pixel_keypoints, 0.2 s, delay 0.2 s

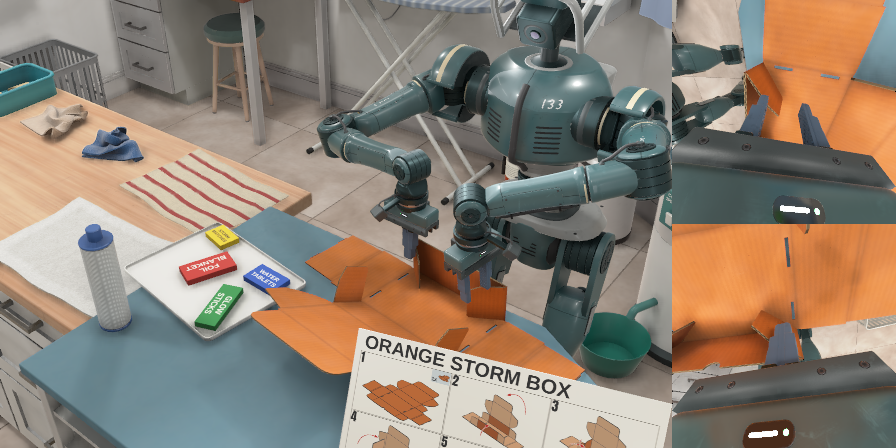R 158 60 1717, 3 83 56, -74 -35 57, 0. L 273 128 1576, 15 78 61, -78 47 -41, 43. Base. Camera 1086, -4 -83 -55

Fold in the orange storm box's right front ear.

R568474499575550494568545495 L635531505626613505646592504 B500500500
